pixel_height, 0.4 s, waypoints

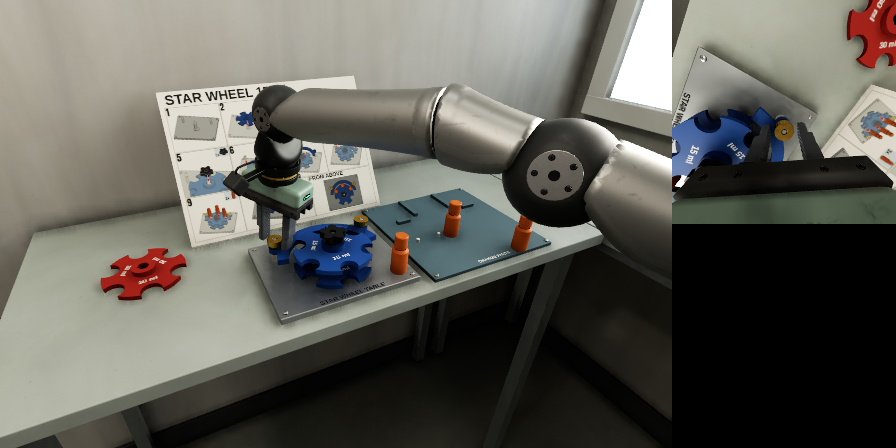R -106 369 573, -11 99 9, -86 -14 49, 38. Base. Camera 422, 0 51 86, 100 0 0

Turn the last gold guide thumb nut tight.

R274236052503478498462 B500500500
